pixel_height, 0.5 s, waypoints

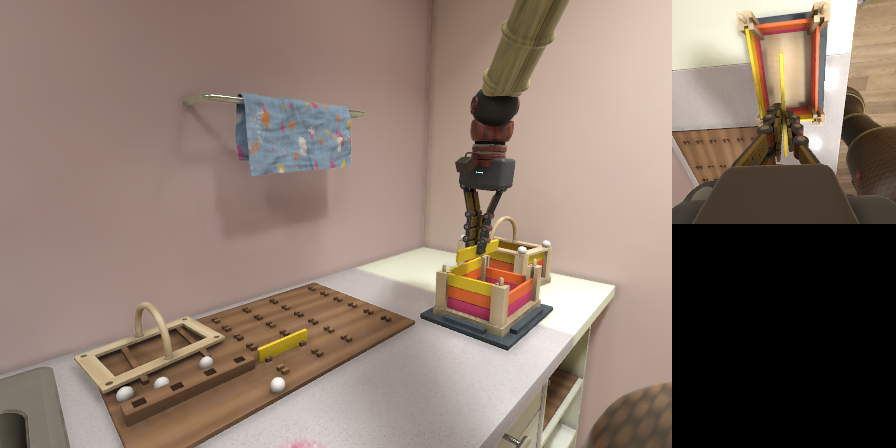R 294 179 716, -4 100 3, 64 5 -76, 5. Base. Camera 351, 0 18 98, 100 1 0

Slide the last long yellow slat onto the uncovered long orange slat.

R516251160497494496495 B500500500
